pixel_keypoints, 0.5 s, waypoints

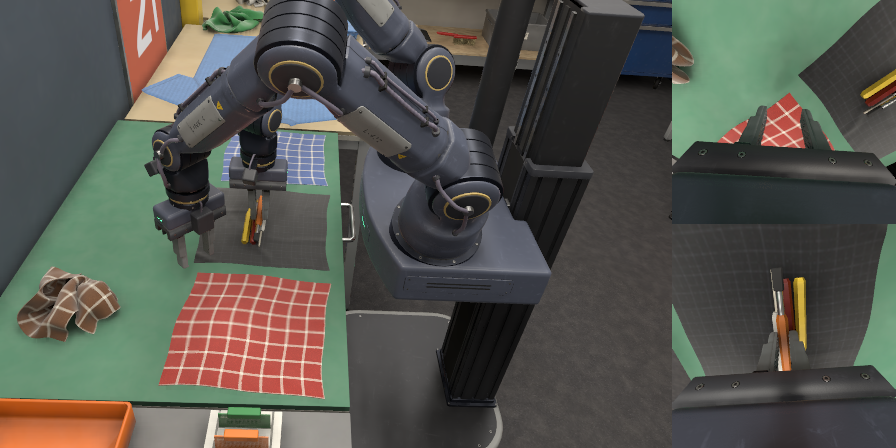R -160 -24 1105, -8 79 61, -100 -5 -7, 13. L -251 53 947, -7 78 62, 69 -40 60, 43. Base. Camera 1443, 7 -79 -61

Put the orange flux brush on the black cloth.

R422411502428484502418484503 L353461500 B500500500
